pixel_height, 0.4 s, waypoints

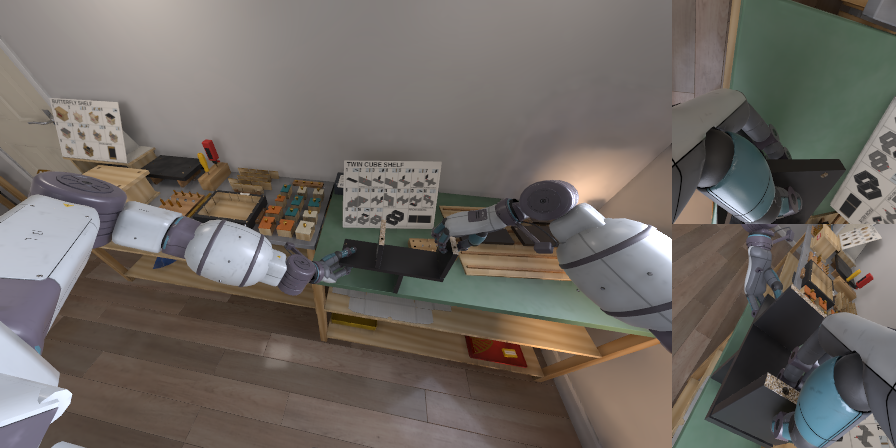R 336 514 419, 5 98 17, -95 0 31, 13, tips 18 40 153, 31 72 155, 6 75 155. L 53 638 482, 79 0 61, 0 -100 0, 10, tips 22 -37 154, 30 -67 153, 6 -67 153. Base. Camera 755, 0 71 71, 100 0 0

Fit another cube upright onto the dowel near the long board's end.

R449246240500500500512t502493500i500510500m500508500 L350255116500500500490t501481495i499509496m500504499 B500500500
